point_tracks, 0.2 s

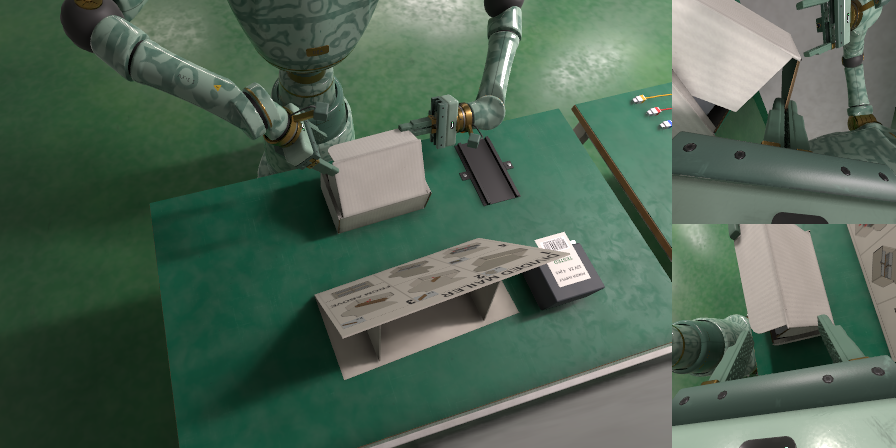R -20 -145 870, 56 20 81, 29 87 -41, 77. L 158 -217 979, -97 23 -12, -11 -78 -62, 3. Base. Camera 1737, 3 -43 -90
0: (287.2, 130.5, 0.773)
1: (318.6, 133.7, 0.889)
2: (331.8, 171.7, 0.850)
10: (451.9, 118.9, 0.993)
11: (403.5, 124.7, 0.972)
12: (403.5, 133.7, 0.986)
base: (0.000, 0.000, 0.000)

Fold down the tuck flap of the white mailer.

0: (299.3, 127.9, 0.776)
1: (328.4, 131.1, 0.893)
2: (342.5, 168.7, 0.854)
10: (452.1, 123.3, 0.999)
11: (403.5, 129.5, 0.980)
12: (404.6, 139.6, 0.991)
